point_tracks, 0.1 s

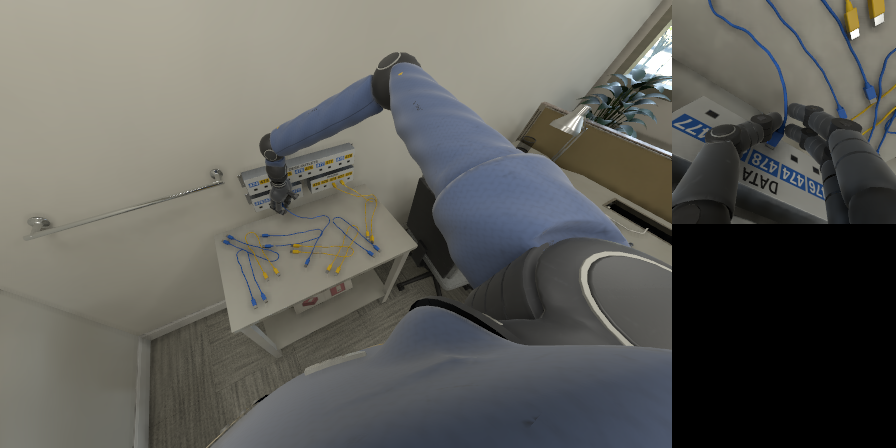R -246 -82 1065, -9 47 88, -55 71 -44, 4, tips 0 -14 177, 15 14 179, -15 12 178. Base. Head -27 51. Camera 909, 0 -62 -78
0: (280.2, 190.6, 0.960)
1: (284.8, 204.1, 1.070)
2: (281.6, 207.5, 1.060)
3: (0.000, -0.014, 0.177)
4: (0.015, 0.014, 0.179)
5: (-0.015, 0.012, 0.178)
base: (0.000, 0.000, 0.000)
head: (-0.470, 0.889)

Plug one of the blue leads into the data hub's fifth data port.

0: (278.8, 189.8, 0.958)
1: (283.4, 203.6, 1.068)
2: (280.6, 206.5, 1.059)
3: (0.000, -0.015, 0.177)
4: (0.015, 0.007, 0.178)
5: (-0.015, 0.007, 0.178)
